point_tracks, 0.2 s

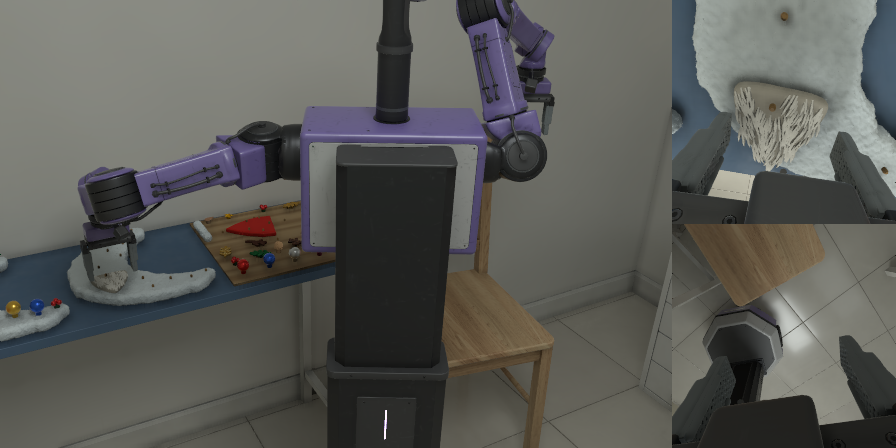R 460 -235 1781, -1 89 45, 100 2 -2, 94. L -523 106 1698, -1 90 44, 88 -21 43, 89. Base. Camera 927, 1 -89 -45
0: (528.6, 79.4, 1.727)
1: (499.1, 127.1, 1.782)
2: (545.7, 127.8, 1.780)
10: (104.5, 222.4, 1.644)
11: (134.7, 263.0, 1.721)
12: (87.5, 273.9, 1.674)
base: (0.000, 0.000, 0.000)

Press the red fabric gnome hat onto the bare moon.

10: (131.1, 205.0, 1.689)
11: (157.6, 243.5, 1.774)
12: (115.6, 257.3, 1.711)
